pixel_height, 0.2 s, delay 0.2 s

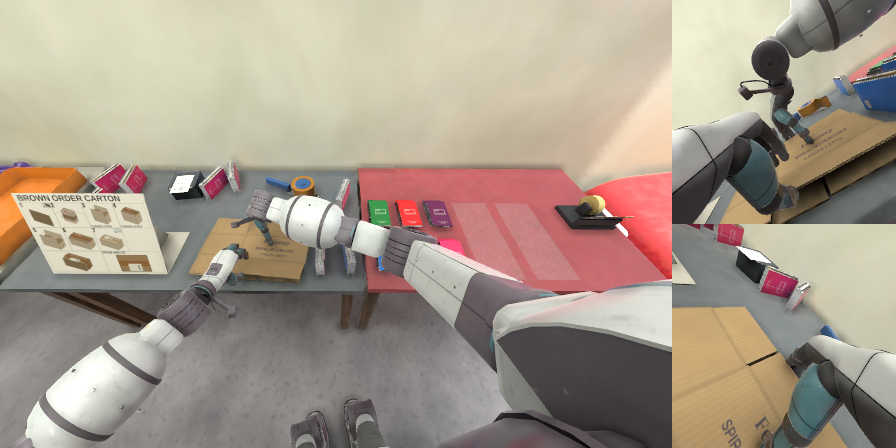R -284 744 562, 3 100 -5, -40 6 92, 119, tips 23 -9 151, 29 136 151, 5 128 155. L -327 704 375, 3 89 46, -6 46 -89, 42, tips 22 -26 154, 30 -88 155, 6 -88 154. Base. Head -14 52. Camera 768, 0 78 62, 100 0 0

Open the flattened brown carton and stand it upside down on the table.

R266232013498499499487t503500500i503479507m499502500 L240258087505500499475t503475494i500500500m500500500 B500500500 E499500
